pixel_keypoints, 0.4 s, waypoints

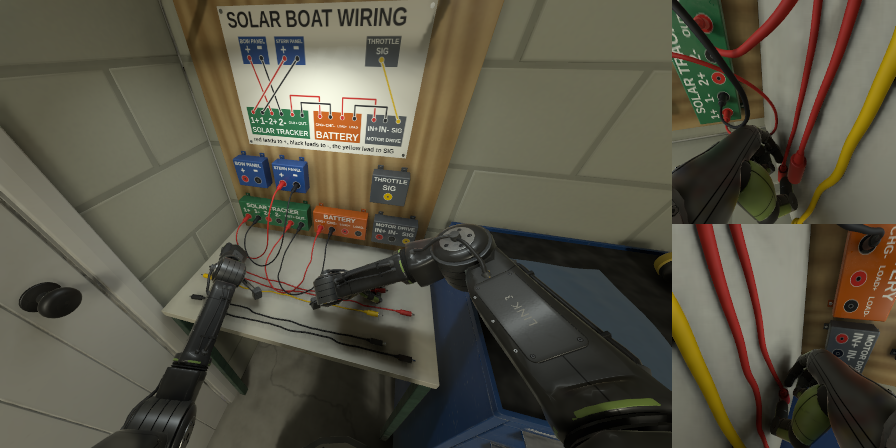R 138 203 675, 78 54 32, 12 -62 77, 10, tips 17 29 106, 17 65 108, 6 44 74, -10 41 66, -22 39 59. L -371 139 752, -74 35 57, -29 60 -75, 9, tips 17 -30 106, 18 -65 107, 7 -44 74, -10 -40 66, -21 -39 59. Base. Head -2 39. Camera 585, 0 -78 -63

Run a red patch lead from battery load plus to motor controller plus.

R515571503545604508544595497t501505501i501493501m500500500r500500499l500500500 L408547504388564507391557497t501496500i501507500m500500500r500500500l501500499 B500500500 E500500
